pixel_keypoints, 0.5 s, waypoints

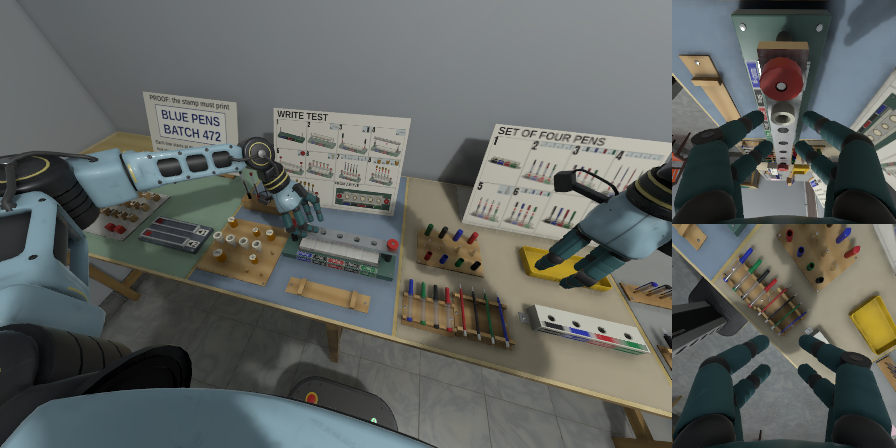R 356 63 350, 0 64 77, 82 -44 36, 30, tips 19 -23 131, 19 23 131, -19 24 131, -19 -23 131. L -65 0 596, 48 67 57, 26 -73 63, 39, tips 19 27 131, 19 -28 131, -19 -20 130, -19 20 130. Base. Head 15 50. Camera 568, 0 -64 -77

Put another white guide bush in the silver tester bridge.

R805481500717572498733546502t500499501i500501500m500500500r500500500 L447443486477485484471506492i500500500m500493501r500507501 B500500500 E500500
